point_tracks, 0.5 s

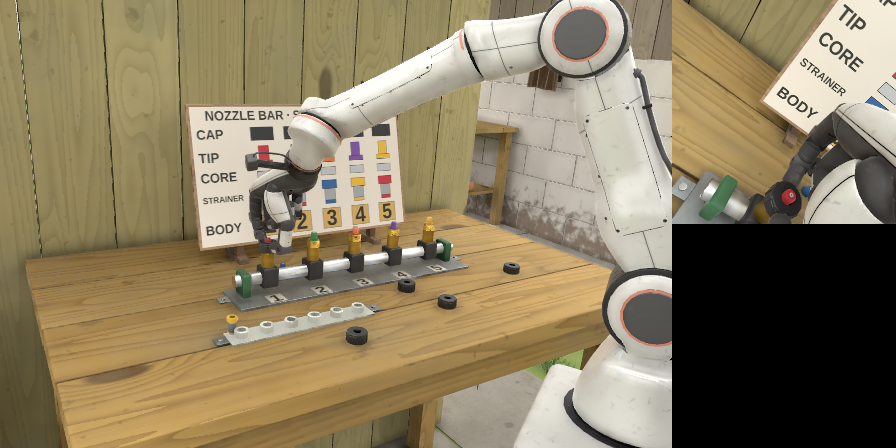R -128 51 1125, -6 95 30, -50 -29 81, 16, tips 23 40 154, 25 90 156, 9 64 89, -14 60 80, -31 59 72. Base. Camera 467, 5 -96 -29
0: (270.5, 189.2, 1.089)
1: (272.5, 252.3, 1.111)
2: (265.0, 246.3, 1.140)
3: (0.023, 0.040, 0.154)
4: (0.025, 0.090, 0.156)
5: (0.009, 0.064, 0.089)
6: (-0.014, 0.060, 0.080)
7: (-0.031, 0.059, 0.072)
base: (0.000, 0.000, 0.000)

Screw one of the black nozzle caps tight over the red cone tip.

0: (268.4, 189.7, 1.085)
1: (266.3, 251.6, 1.113)
2: (270.3, 248.1, 1.131)
3: (0.025, 0.047, 0.152)
4: (0.026, 0.083, 0.153)
5: (0.009, 0.063, 0.090)
7: (-0.030, 0.059, 0.073)
